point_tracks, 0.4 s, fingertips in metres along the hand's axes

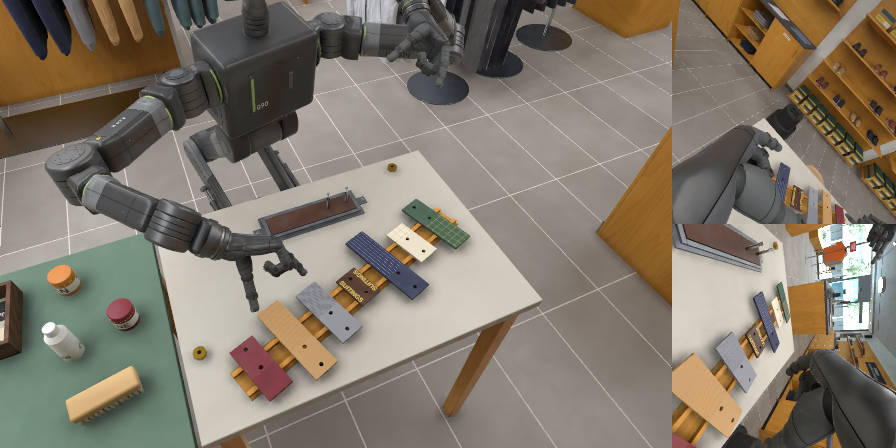R -104 114 829, 44 85 28, 73 -52 44, 68, tips 15 -11 123, 15 100 125, 6 44 74, -10 40 66, -21 39 60. L 168 -318 931, -46 85 -27, -88 -47 1, 68, tips 15 11 123, 15 -100 125, 7 -43 75, -10 -40 66, -22 -39 60. Base. Camera 872, 0 -65 -76
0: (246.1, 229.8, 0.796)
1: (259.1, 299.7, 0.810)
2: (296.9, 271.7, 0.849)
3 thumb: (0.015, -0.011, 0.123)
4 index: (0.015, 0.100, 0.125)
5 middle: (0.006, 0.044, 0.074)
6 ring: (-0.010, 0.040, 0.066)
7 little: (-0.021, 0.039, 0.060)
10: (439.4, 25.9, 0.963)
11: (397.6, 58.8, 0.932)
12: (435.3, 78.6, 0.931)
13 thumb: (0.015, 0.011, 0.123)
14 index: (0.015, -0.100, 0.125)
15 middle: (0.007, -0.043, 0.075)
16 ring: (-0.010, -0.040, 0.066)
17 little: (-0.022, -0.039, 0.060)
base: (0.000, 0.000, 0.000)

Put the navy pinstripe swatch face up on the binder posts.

0: (264.7, 265.7, 0.819)
1: (281.7, 329.2, 0.838)
2: (308.7, 307.7, 0.867)
3 thumb: (0.015, 0.004, 0.124)
4 index: (0.015, 0.086, 0.126)
10: (442.3, 53.9, 0.943)
11: (401.2, 98.8, 0.953)
12: (429.1, 109.3, 0.927)
13 thumb: (0.015, -0.004, 0.124)
14 index: (0.015, -0.086, 0.126)
17 little: (-0.021, -0.038, 0.060)
